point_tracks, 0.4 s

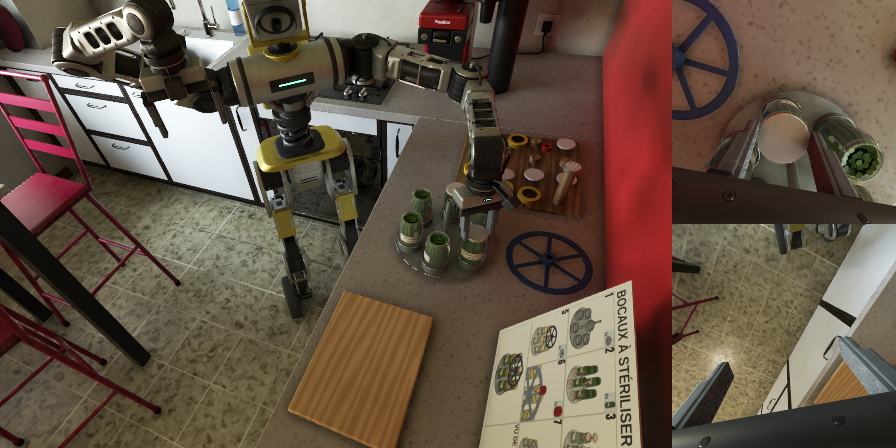R -291 -204 821, 10 68 73, 96 -27 12, 110. L 327 17 928, 13 77 62, -98 21 -6, 51. Base. Camera 1725, -10 -68 -73
0: (169.1, 66.3, 0.734)
1: (160.6, 130.6, 0.814)
2: (224.2, 115.4, 0.829)
10: (481.7, 187.2, 0.853)
11: (461.9, 233.6, 0.926)
12: (491.2, 227.0, 0.930)
base: (0.000, 0.000, 0.000)

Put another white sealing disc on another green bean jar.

0: (169.2, 66.3, 0.734)
1: (160.7, 130.6, 0.814)
2: (224.2, 115.4, 0.829)
10: (481.9, 187.7, 0.855)
11: (458.6, 234.8, 0.926)
12: (494.4, 226.9, 0.932)
